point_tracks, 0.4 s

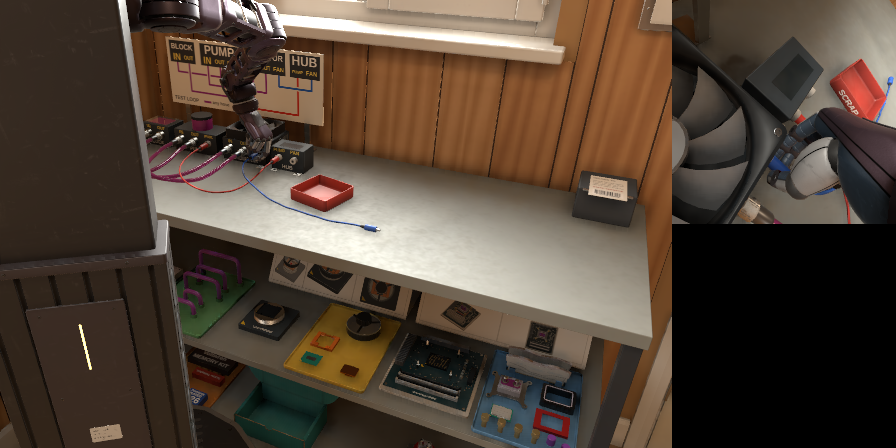R -213 -182 1486, -33 76 56, 85 50 -18, 11, tips 12 28 104, 19 52 106, 5 51 106, -8 36 47, -18 35 43. Base. Camera 592, 2 -88 -48
0: (265.4, 112.9, 1.419)
1: (248.4, 150.2, 1.489)
2: (258.1, 155.8, 1.483)
3: (0.012, 0.028, 0.104)
4: (0.019, 0.052, 0.106)
5: (0.005, 0.051, 0.106)
6: (-0.008, 0.036, 0.047)
7: (-0.018, 0.035, 0.043)
base: (0.000, 0.000, 0.000)

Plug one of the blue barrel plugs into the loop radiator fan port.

0: (265.0, 112.8, 1.420)
1: (245.5, 148.6, 1.491)
2: (260.1, 157.1, 1.483)
3: (0.013, 0.021, 0.104)
4: (0.019, 0.060, 0.105)
5: (0.005, 0.060, 0.105)
6: (-0.008, 0.034, 0.053)
7: (-0.017, 0.033, 0.048)
